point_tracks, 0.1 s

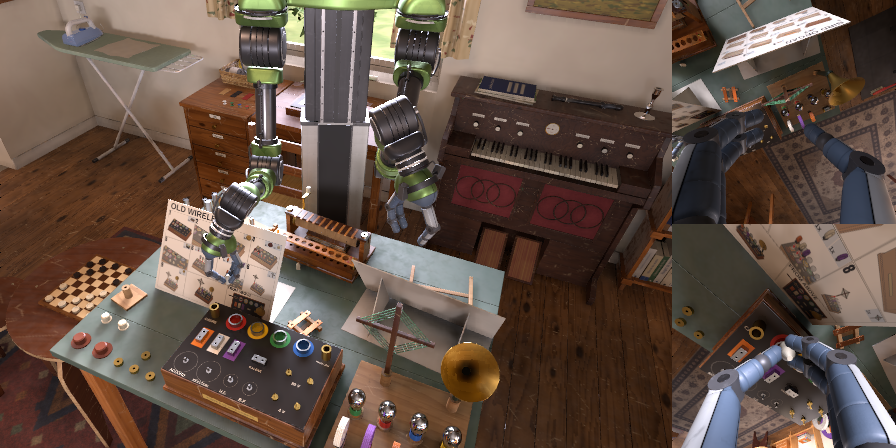R -302 147 1237, 2 82 57, 87 -29 39, 2, tips 0 -10 145, 12 10 148, -12 10 146. L 155 15 934, 2 77 63, 63 48 -61, 44, tips 0 31 145, 12 -31 147, -12 -30 147. Base. Camera 1133, 3 -77 -64
0: (217.6, 241.7, 1.169)
1: (221.1, 278.0, 1.233)
2: (228.9, 275.2, 1.241)
3: (0.000, -0.010, 0.145)
4: (0.012, 0.010, 0.148)
5: (-0.012, 0.010, 0.146)
10: (415.2, 182.4, 0.858)
11: (421.4, 238.2, 0.915)
12: (398.8, 222.9, 0.954)
13: (0.000, 0.031, 0.145)
14: (0.012, -0.031, 0.147)
15: (-0.012, -0.030, 0.147)
base: (0.000, 0.000, 0.000)

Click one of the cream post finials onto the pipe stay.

0: (245.9, 231.1, 1.183)
1: (248.3, 269.3, 1.240)
2: (255.0, 266.6, 1.250)
3: (0.000, 0.002, 0.140)
4: (0.012, -0.002, 0.143)
5: (-0.012, 0.001, 0.143)
14: (0.012, -0.030, 0.146)
